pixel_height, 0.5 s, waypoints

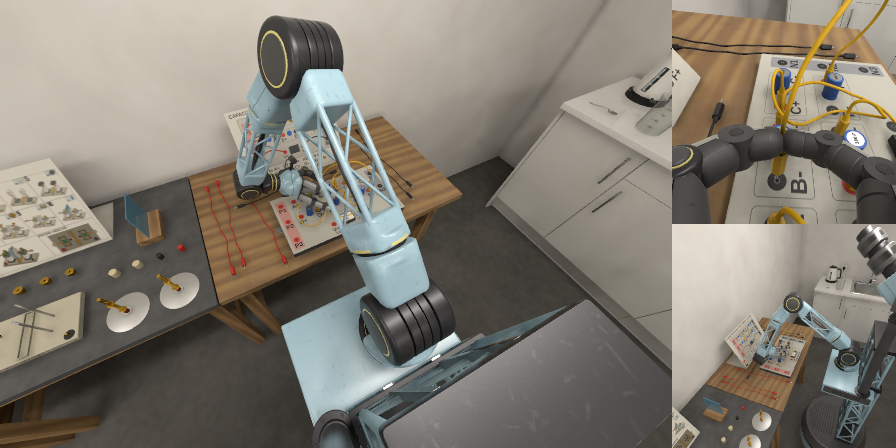R -55 701 674, 84 37 40, 45 -4 -89, 0, tips 0 -12 158, 30 125 156, 0 8 160, -30 126 156. Base. Camera 789, 0 83 56, 100 0 0

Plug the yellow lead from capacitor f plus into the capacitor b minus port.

R322182076500500500500t500507496i500502498m500490493r500501499 B500500500
